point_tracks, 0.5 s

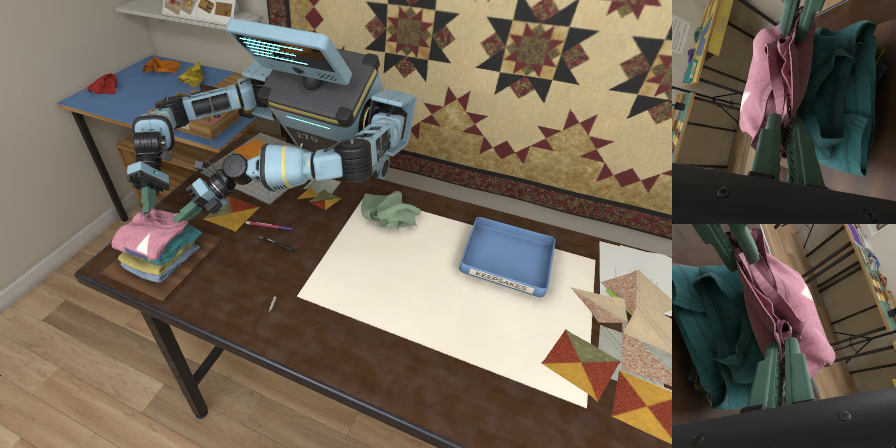R -513 -39 1202, 14 93 -33, -37 -26 -89, 4. L -419 -12 1178, -76 65 0, 24 27 93, 8. Base. Camera 900, -1 -74 -68
0: (147.8, 169.8, 1.242)
1: (151.3, 210.1, 1.213)
2: (144.6, 207.5, 1.191)
10: (213.3, 189.8, 1.178)
11: (182.2, 220.1, 1.191)
12: (176.4, 217.2, 1.165)
base: (0.000, 0.000, 0.000)

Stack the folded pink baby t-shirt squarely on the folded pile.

0: (152.3, 173.2, 1.261)
1: (155.2, 212.7, 1.230)
2: (149.9, 210.7, 1.212)
10: (217.2, 192.7, 1.196)
11: (186.5, 222.5, 1.209)
12: (181.0, 219.7, 1.184)
